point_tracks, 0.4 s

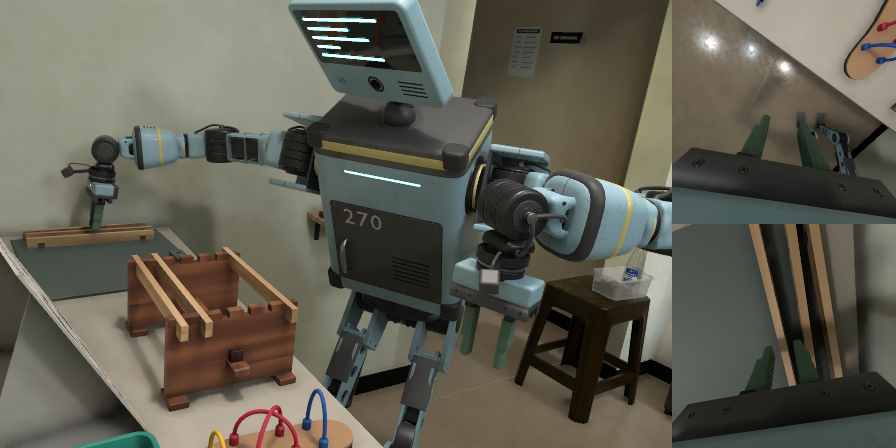R -660 0 1546, -22 96 19, -54 -28 79, 28. L 207 180 794, -11 96 27, -77 -26 58, 39. Base. Camera 546, 10 -96 -27
0: (99.9, 180.4, 1.523)
1: (95.7, 225.4, 1.527)
2: (92.1, 220.6, 1.565)
10: (498.4, 271.2, 0.761)
11: (463.4, 342.8, 0.811)
12: (502.0, 359.0, 0.777)
base: (0.000, 0.000, 0.000)

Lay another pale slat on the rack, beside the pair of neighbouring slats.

0: (99.9, 181.2, 1.523)
1: (95.4, 226.2, 1.527)
2: (91.9, 221.3, 1.565)
10: (498.7, 270.8, 0.761)
11: (463.6, 342.5, 0.811)
12: (502.3, 358.6, 0.777)
